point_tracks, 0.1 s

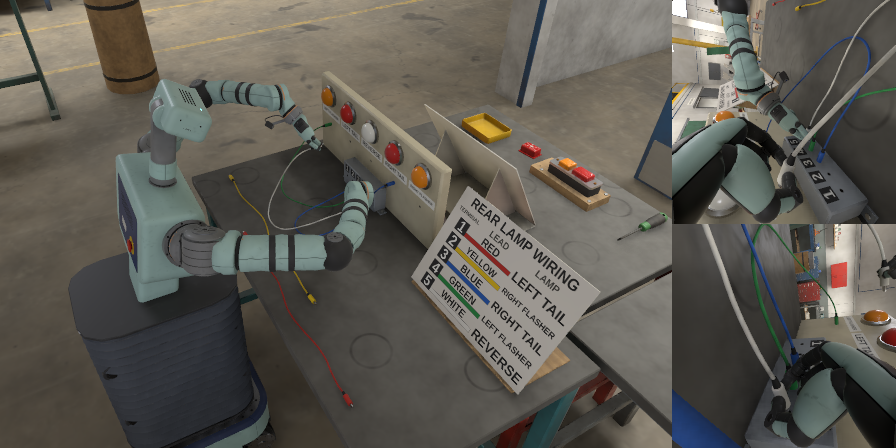R 88 -72 1722, 45 38 81, -47 -67 58, 3, tips 14 27 90, 16 47 92, 5 38 53. L -55 -242 1712, 51 45 73, -47 -57 68, 3, tips 13 -28 90, 16 -48 92, 5 -38 53. Base. Camera 1089, -1 -76 -65
0: (346.2, 183.9, 1.625)
1: (364.3, 202.7, 1.716)
2: (360.7, 198.1, 1.729)
3: (0.014, 0.027, 0.090)
4: (0.016, 0.047, 0.092)
5: (0.005, 0.038, 0.053)
10: (296.2, 124.4, 1.624)
11: (315.9, 144.9, 1.720)
12: (319.1, 148.3, 1.705)
13: (0.013, -0.028, 0.090)
14: (0.016, -0.048, 0.092)
15: (0.005, -0.038, 0.053)
base: (0.000, 0.000, 0.000)

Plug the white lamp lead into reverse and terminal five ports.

0: (347.6, 183.3, 1.626)
1: (365.4, 201.7, 1.717)
2: (362.3, 197.7, 1.729)
3: (0.014, 0.031, 0.089)
4: (0.016, 0.043, 0.089)
5: (0.005, 0.037, 0.053)
10: (296.3, 124.4, 1.624)
11: (316.1, 145.1, 1.719)
12: (318.9, 148.1, 1.705)
13: (0.015, -0.032, 0.088)
14: (0.016, -0.044, 0.090)
15: (0.005, -0.038, 0.054)
